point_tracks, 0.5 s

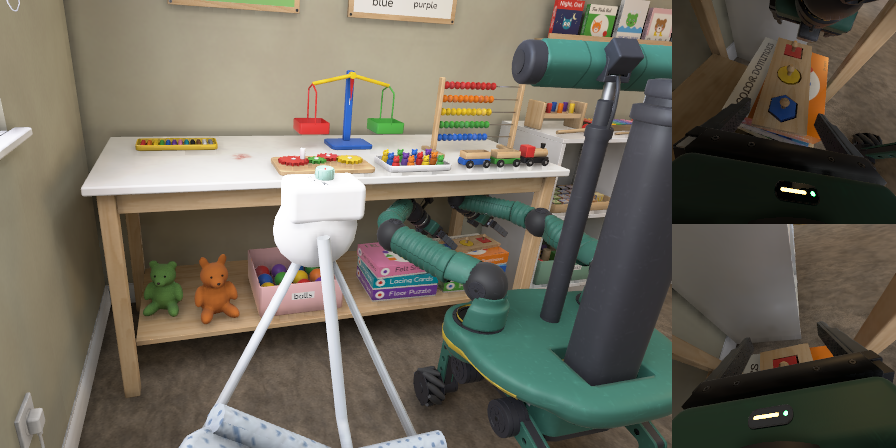R 639 16 1903, 71 42 57, 44 36 -82, 110. L 417 62 1815, 65 49 58, 45 36 -82, 110. Base. Camera 912, 6 -92 -38
0: (476.6, 214.2, 1.835)
1: (481.3, 221.1, 1.956)
2: (504.2, 232.9, 1.850)
10: (425.9, 223.7, 1.746)
11: (453.6, 245.7, 1.762)
12: (432.2, 232.7, 1.868)
base: (0.000, 0.000, 0.000)

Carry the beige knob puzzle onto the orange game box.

0: (476.6, 214.1, 1.835)
1: (481.3, 221.0, 1.956)
2: (504.2, 232.9, 1.850)
10: (425.9, 223.7, 1.745)
11: (453.6, 245.7, 1.762)
12: (432.2, 232.7, 1.868)
base: (-0.068, 0.008, 0.024)
